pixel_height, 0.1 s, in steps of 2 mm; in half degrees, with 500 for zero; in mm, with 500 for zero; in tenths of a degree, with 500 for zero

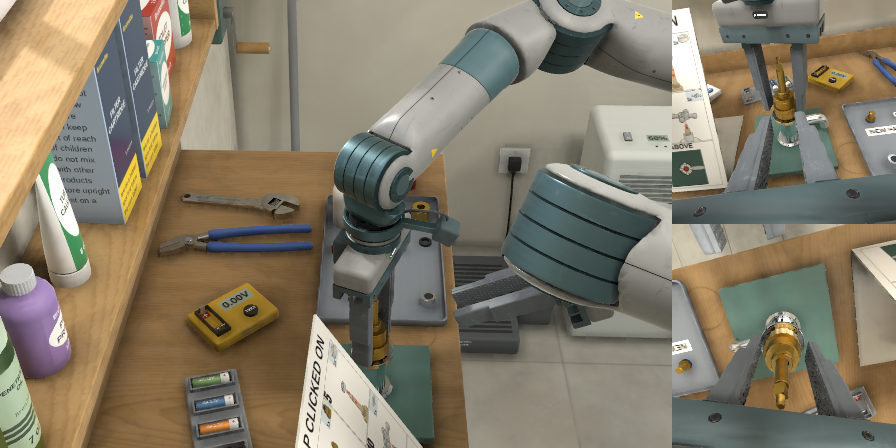R 37 826 798, 0 100 0, -41 0 -91, 51. L 149 765 794, -91 42 4, 4 0 100, 26. Base. Camera 1775, -1 62 78, 100 1 0

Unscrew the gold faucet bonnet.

R371338475501574500500 L464305505 B500500500
